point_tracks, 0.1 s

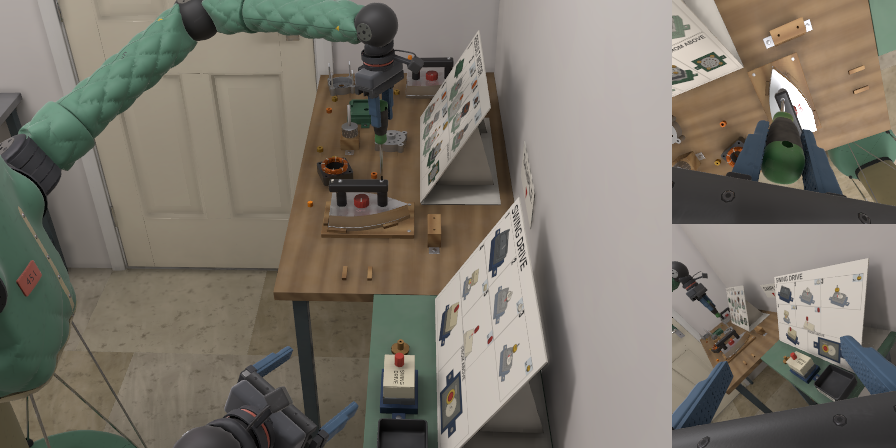R -27 217 1107, 60 -31 74, 74 56 -36, 110. L 99 -230 1755, 9 82 57, -63 49 -60, 31. Base. Camera 1151, -5 -80 -60
0: (256.0, 426.1, 1.018)
1: (280.5, 352.8, 1.131)
2: (350.7, 413.1, 1.084)
10: (377.7, 64.8, 1.686)
11: (373.8, 121.3, 1.739)
12: (388.0, 111.5, 1.770)
base: (0.000, 0.000, 0.000)

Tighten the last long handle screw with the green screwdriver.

0: (256.1, 426.2, 1.018)
1: (280.5, 353.0, 1.131)
2: (350.8, 413.3, 1.084)
10: (378.6, 66.6, 1.691)
11: (372.0, 120.9, 1.751)
12: (389.4, 116.4, 1.764)
